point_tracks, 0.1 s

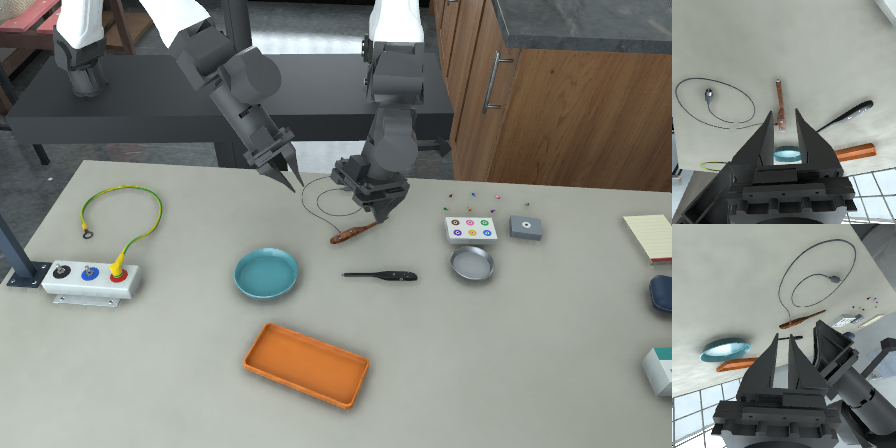R -68 -68 877, 55 79 27, 82 -57 -2, 15. L 68 -20 878, -29 78 56, 58 60 -55, 30. Camera 649, 0 -70 -72
0: (252.7, 122.9, 0.844)
1: (286.1, 188.6, 0.877)
2: (303.1, 176.9, 0.877)
10: (400.2, 150.2, 0.812)
11: (384.3, 219.9, 0.864)
12: (366.0, 202.4, 0.892)

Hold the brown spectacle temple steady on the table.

10: (397.9, 156.7, 0.824)
11: (382.6, 225.7, 0.875)
12: (364.5, 208.6, 0.903)
